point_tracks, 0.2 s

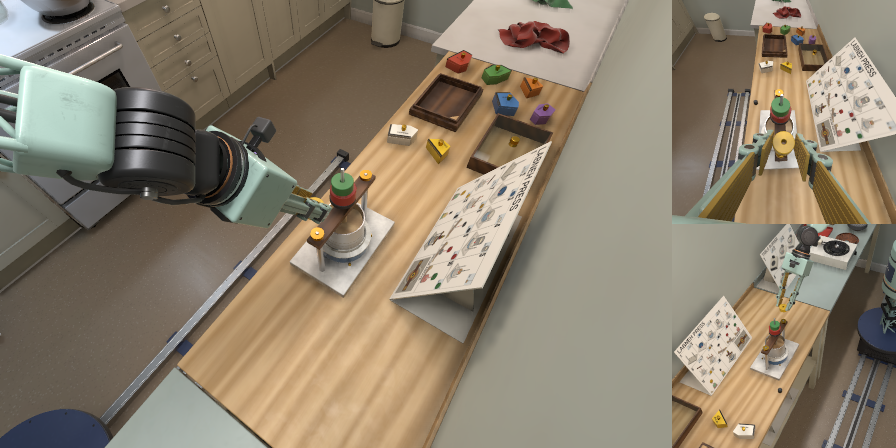R -49 -38 655, 40 12 91, 73 56 -40, 41. Base. Camera 1626, -3 -56 -83
0: (272.9, 189.9, 0.546)
1: (298.0, 194.4, 0.667)
2: (320.6, 211.8, 0.643)
base: (0.000, 0.000, 0.000)

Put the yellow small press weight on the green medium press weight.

0: (288.6, 160.1, 0.547)
1: (313.5, 170.0, 0.666)
2: (333.0, 183.8, 0.645)
